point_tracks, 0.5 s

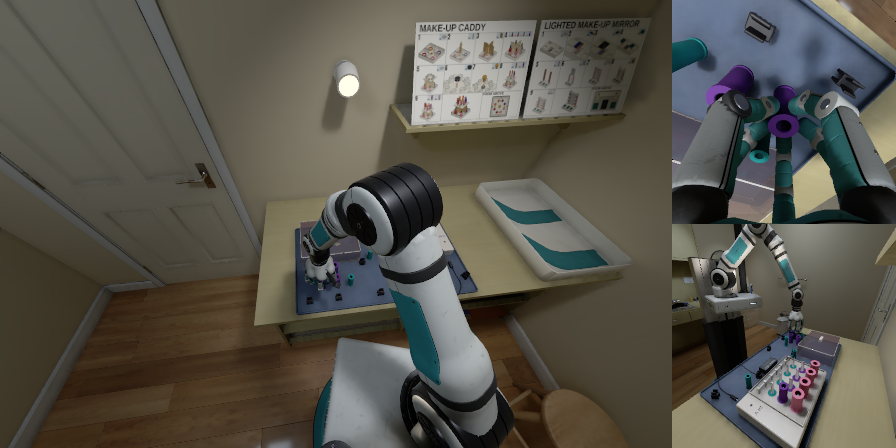R -56 215 864, 0 65 76, -96 -22 19, 28, tips 0 -21 147, 20 -6 147, 13 18 148, -14 19 148, -21 -7 147. Base. Camera 868, 0 -65 -76
0: (318.8, 262.7, 0.773)
1: (326.4, 280.4, 0.860)
2: (314.8, 277.1, 0.869)
3: (0.000, -0.021, 0.147)
4: (0.020, -0.006, 0.147)
5: (0.013, 0.018, 0.148)
6: (-0.014, 0.019, 0.148)
7: (-0.021, -0.007, 0.147)
base: (0.000, 0.000, 0.000)

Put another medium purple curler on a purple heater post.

0: (324.3, 247.4, 0.728)
1: (329.5, 267.3, 0.815)
2: (321.7, 265.2, 0.821)
3: (0.000, -0.005, 0.139)
4: (-0.001, 0.000, 0.135)
5: (0.001, 0.001, 0.136)
6: (0.000, 0.001, 0.136)
7: (-0.003, -0.001, 0.137)
